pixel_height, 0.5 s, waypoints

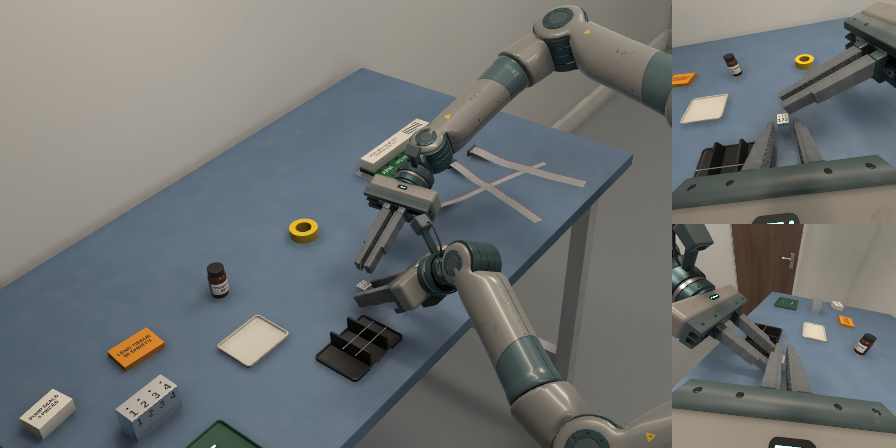R -8 955 1168, -50 37 -78, -84 0 54, 8. L -3 1001 1141, -60 62 51, 65 0 76, 34. Camera 1030, -4 60 80, 100 6 0

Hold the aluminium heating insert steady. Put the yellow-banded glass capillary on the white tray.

R363264076500500500501 L366293023501500501482
